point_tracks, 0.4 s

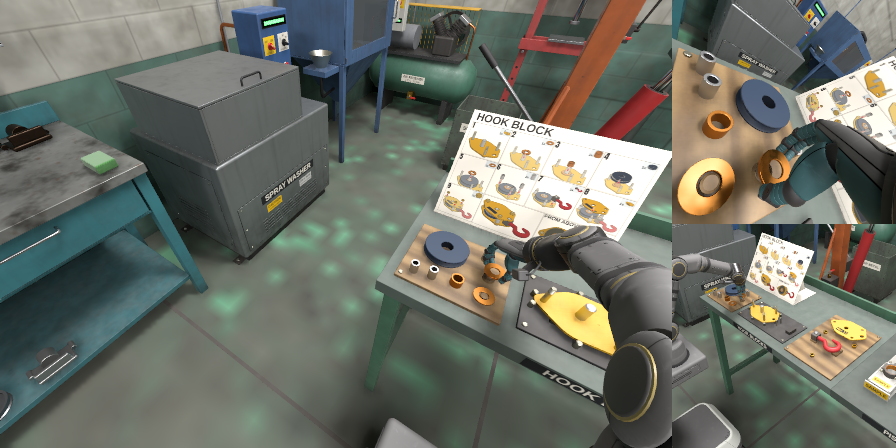R 368 105 655, 0 72 69, -15 -69 71, 40, tips 13 12 105, 20 64 105, 5 64 105. Base. Camera 571, 0 -72 -70
0: (518.0, 232.3, 0.572)
1: (502.1, 279.3, 0.634)
2: (487.9, 258.6, 0.677)
3: (0.013, 0.012, 0.105)
4: (0.020, 0.064, 0.105)
5: (0.005, 0.064, 0.105)
base: (0.000, 0.000, 0.000)

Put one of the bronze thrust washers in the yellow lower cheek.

0: (575.6, 229.6, 0.506)
1: (545.6, 279.3, 0.574)
2: (537.9, 261.8, 0.606)
3: (0.014, 0.026, 0.103)
4: (0.019, 0.056, 0.104)
5: (0.005, 0.057, 0.103)
